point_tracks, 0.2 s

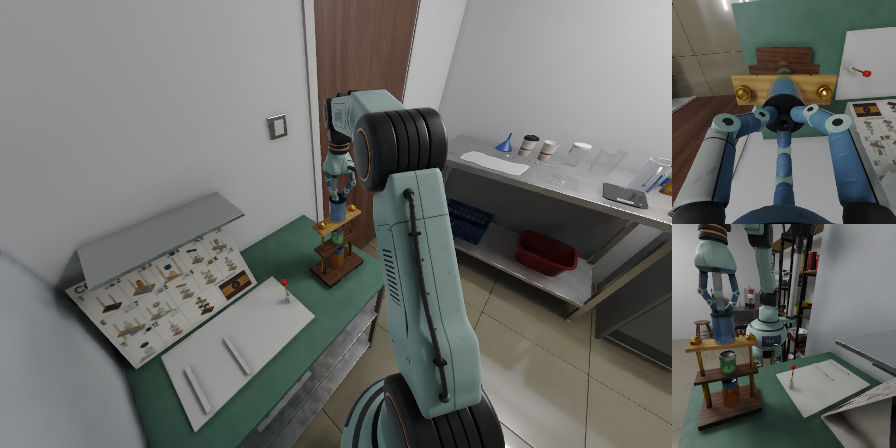R 6 -98 752, -1 76 65, -97 14 -18, 19, tips 0 -17 146, 15 8 146, -16 9 146. Base. Camera 781, 0 -77 -64
0: (337.5, 159.5, 0.674)
1: (342.6, 192.8, 0.755)
2: (331.2, 194.2, 0.748)
3: (0.000, -0.017, 0.146)
4: (0.015, 0.008, 0.146)
5: (-0.016, 0.009, 0.146)
base: (0.000, 0.000, 0.000)

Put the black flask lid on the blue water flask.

0: (337.4, 159.6, 0.675)
1: (343.3, 192.9, 0.756)
2: (330.5, 194.4, 0.748)
3: (0.000, -0.020, 0.146)
4: (0.018, 0.009, 0.146)
5: (-0.019, 0.010, 0.146)
